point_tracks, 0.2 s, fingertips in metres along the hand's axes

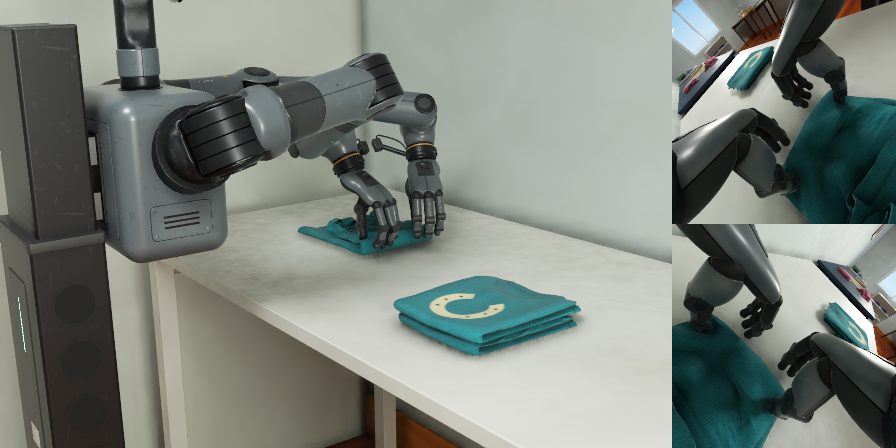R 78 24 1777, -3 95 31, 74 23 -63, 43, tips 16 17 124, 26 76 125, 6 77 125, -15 77 121. L 172 4 1841, 2 95 33, -12 -32 94, 43, tips 16 -17 124, 26 -77 125, 6 -77 125, -15 -77 121. Base. Camera 507, -3 -97 -25
0: (376.7, 177.0, 1.741)
1: (362.2, 231.5, 1.797)
2: (386.4, 238.8, 1.757)
3 thumb: (0.016, 0.017, 0.124)
4 index: (0.026, 0.076, 0.125)
5 middle: (0.006, 0.077, 0.125)
6 ring: (-0.015, 0.077, 0.121)
10: (418.5, 169.3, 1.802)
11: (414.8, 220.3, 1.871)
12: (421.0, 230.2, 1.812)
13 thumb: (0.016, -0.017, 0.124)
14 index: (0.026, -0.077, 0.125)
15 middle: (0.006, -0.077, 0.125)
16 ring: (-0.015, -0.077, 0.121)
base: (0.000, 0.000, 0.000)

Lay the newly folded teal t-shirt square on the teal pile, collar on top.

0: (376.9, 180.1, 1.742)
1: (362.3, 234.4, 1.799)
2: (386.6, 241.9, 1.759)
3 thumb: (0.017, 0.017, 0.124)
4 index: (0.026, 0.077, 0.125)
10: (418.5, 172.7, 1.804)
11: (414.9, 223.6, 1.873)
12: (421.1, 233.6, 1.814)
15 middle: (0.006, -0.076, 0.125)
